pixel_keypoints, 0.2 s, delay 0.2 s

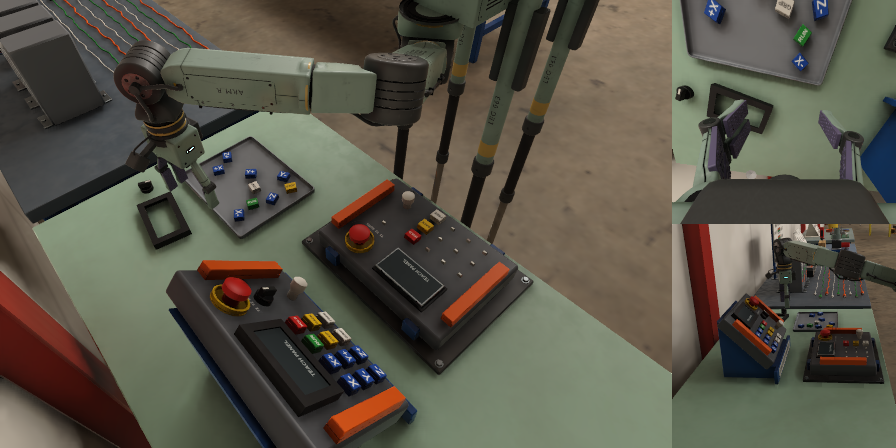R -266 -63 836, 4 64 77, 80 44 -40, 88. Base. Camera 716, -3 -63 -77

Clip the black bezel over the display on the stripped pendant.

R303367518297446486355436547 B500500500
